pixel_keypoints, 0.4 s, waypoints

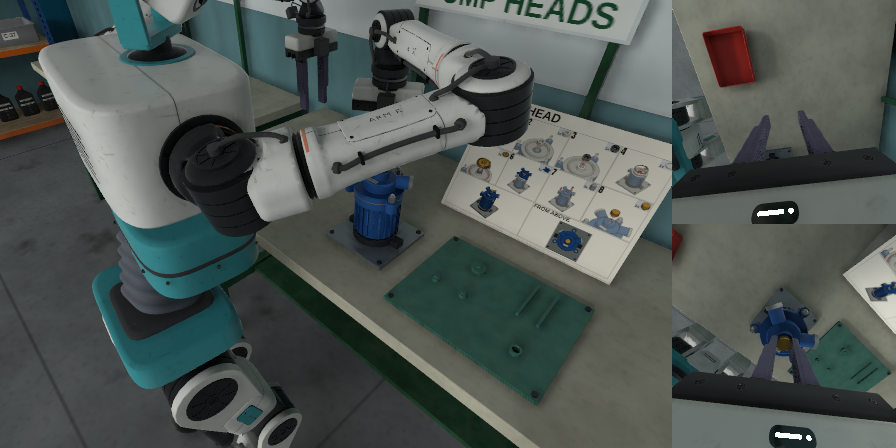R 97 -131 847, -1 78 63, 98 14 -16, 25. L -58 -321 1046, -1 78 63, 71 -44 55, 52. Base. Camera 625, 1 -78 -63

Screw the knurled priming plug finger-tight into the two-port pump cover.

R550326501541404504547410498 L475243500487310500467321500 B500500500
